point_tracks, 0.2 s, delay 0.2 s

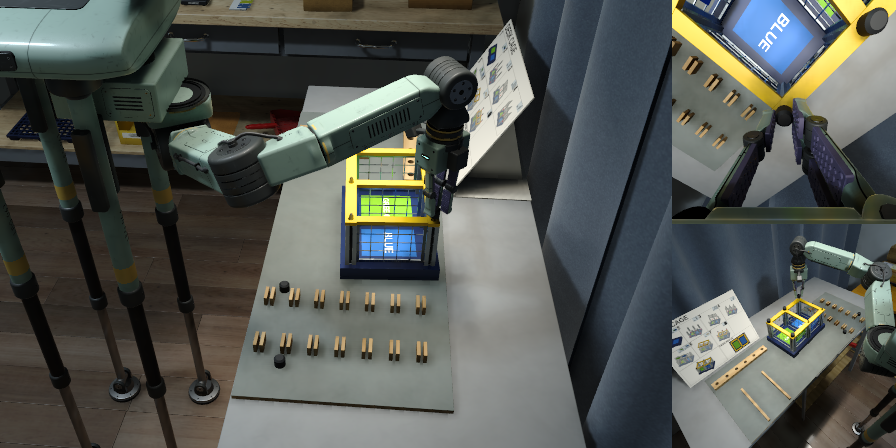R 185 -37 1268, 0 78 62, 76 -40 51, 18. Base. Camera 1767, 0 -78 -62
0: (441.3, 147.6, 1.193)
1: (427.7, 206.7, 1.259)
2: (441.9, 198.8, 1.278)
base: (0.000, 0.000, 0.000)

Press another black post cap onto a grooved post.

0: (440.4, 152.2, 1.199)
1: (428.9, 209.7, 1.267)
2: (439.2, 203.9, 1.281)
